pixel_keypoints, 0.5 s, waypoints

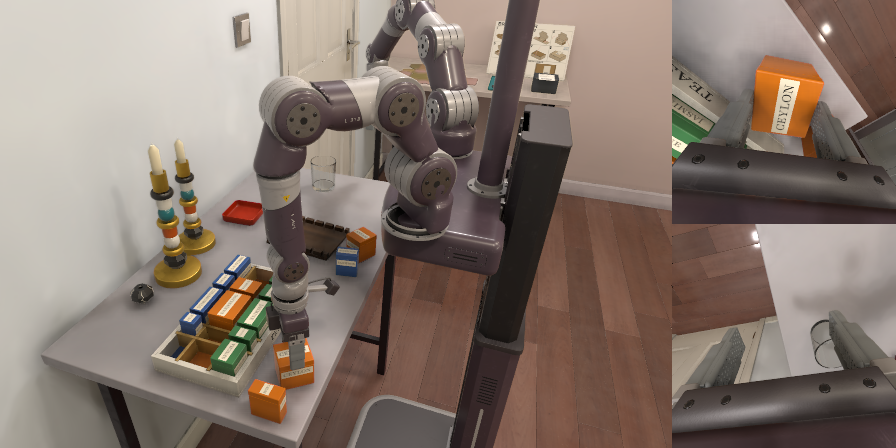R 132 -352 1656, -1 85 53, -35 49 -80, 94. L -88 255 983, -1 85 53, 30 51 -81, 64. Base. Camera 813, 1 -85 -53

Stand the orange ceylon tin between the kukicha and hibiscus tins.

R539293500542338500533354500 L448564485457654491446618482 B500500500
